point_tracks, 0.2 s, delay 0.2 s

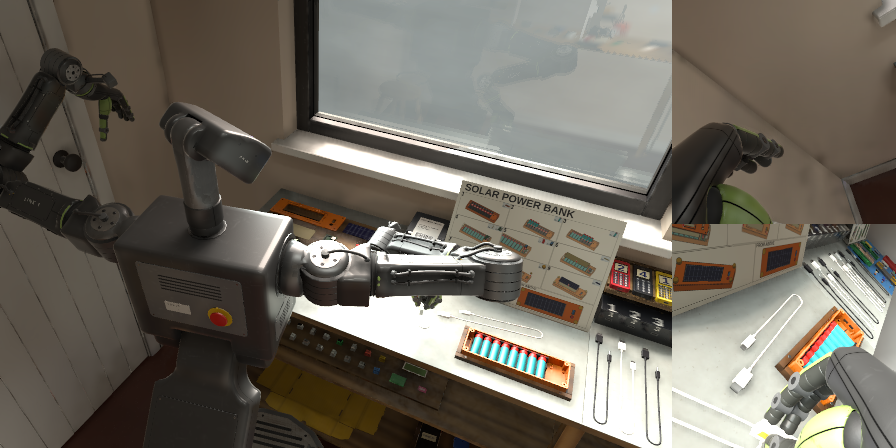R 221 201 1259, 2 79 61, 99 8 -14, 4, tips 15 37 124, 24 56 125, 6 57 125, -10 43 56, -22 42 51. L -575 -256 1292, -2 79 62, -24 59 -77, 96, tips 15 12 123, 21 -106 124, 4 -106 125, -13 -107 122, -28 -104 102. Base. Camera 1006, 3 -79 -62
0: (425.6, 266.9, 1.186)
1: (416.5, 300.8, 1.261)
2: (425.9, 301.8, 1.258)
3: (0.015, 0.037, 0.124)
4: (0.024, 0.056, 0.125)
5: (0.006, 0.057, 0.125)
6: (-0.010, 0.043, 0.056)
7: (-0.022, 0.042, 0.051)
10: (103.9, 81.5, 1.218)
11: (102.7, 135.6, 1.247)
12: (128.4, 116.1, 1.337)
13: (0.015, 0.012, 0.123)
14: (0.021, -0.106, 0.124)
15: (0.004, -0.106, 0.125)
16: (-0.013, -0.107, 0.122)
17: (-0.028, -0.104, 0.102)
base: (0.000, 0.000, 0.000)

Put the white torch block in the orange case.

0: (468.7, 285.5, 1.144)
1: (458.0, 319.4, 1.219)
2: (466.2, 321.6, 1.213)
3: (0.015, 0.047, 0.121)
4: (0.023, 0.052, 0.124)
5: (0.006, 0.053, 0.124)
6: (-0.010, 0.042, 0.056)
7: (-0.021, 0.042, 0.051)
10: (103.8, 81.5, 1.217)
11: (102.6, 135.6, 1.247)
12: (128.3, 116.1, 1.336)
